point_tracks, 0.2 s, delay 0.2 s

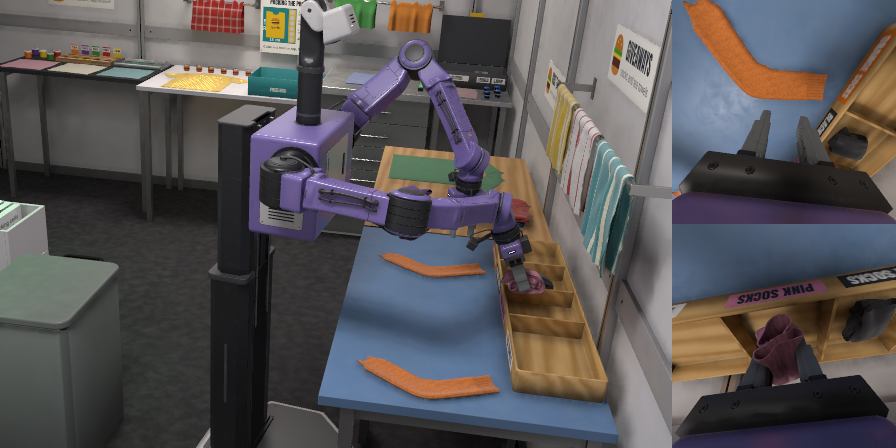R 462 144 1896, 37 88 30, 11 -36 93, 32. L 343 23 2087, -6 92 38, 99 2 13, 38. Base. Camera 1709, 6 -93 -37
0: (507.3, 238.8, 1.860)
1: (523.0, 285.8, 1.872)
2: (520.4, 276.7, 1.920)
10: (466.5, 190.1, 2.042)
11: (471.0, 231.6, 2.091)
12: (450.5, 231.3, 2.084)
base: (0.000, 0.000, 0.000)

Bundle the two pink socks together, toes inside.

0: (524.2, 252.9, 1.871)
1: (540.4, 299.2, 1.883)
2: (537.3, 289.8, 1.932)
10: (466.5, 190.2, 2.042)
11: (471.0, 231.7, 2.091)
12: (450.4, 231.4, 2.084)
base: (0.000, 0.000, -0.001)
